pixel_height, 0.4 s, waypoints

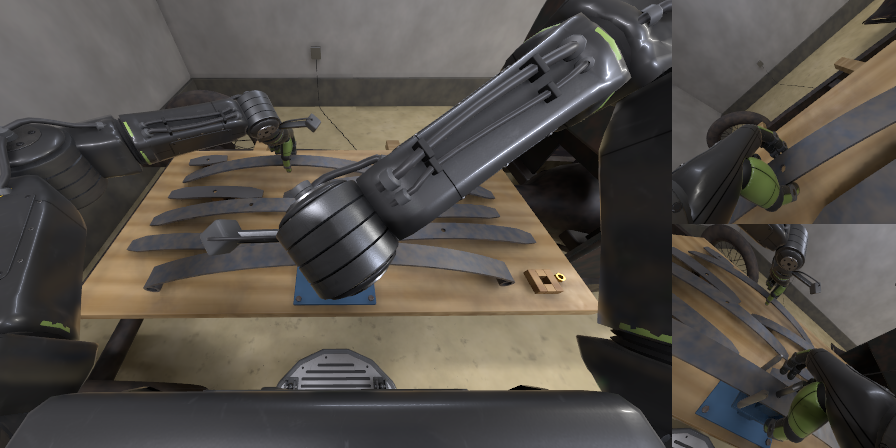R -4 322 198, 4 100 3, 2 -3 100, 65, tips 15 7 124, 24 87 125, 6 87 125, -10 41 62, -22 40 56. L -132 397 533, 0 100 5, 0 5 -100, 35, tips 15 -22 125, 24 -73 126, 7 -70 126, -10 -40 66, -21 -39 60. Base. Head 0 52. Camera 467, 0 79 61, 100 0 0

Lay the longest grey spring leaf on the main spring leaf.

R341215214496496504499t500500500i500500500m500499500r500500502l501500503 L289161070500500500481t500485497i499509498m499509497r500500498l500500498
